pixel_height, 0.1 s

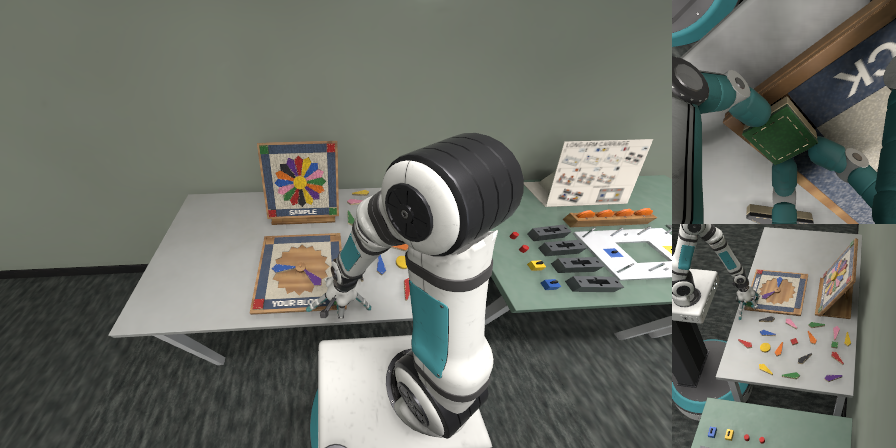R 10 775 323, -8 99 9, -5 -9 99, 36, tips 0 -27 133, 104 -33 137, 14 21 133, -15 21 133, -104 -34 137. Base. Camera 797, 0 75 66, 100 0 0

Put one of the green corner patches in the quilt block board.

R338299020496500496497t500502499i504499497m500498499r500499499l500500500 B500500500
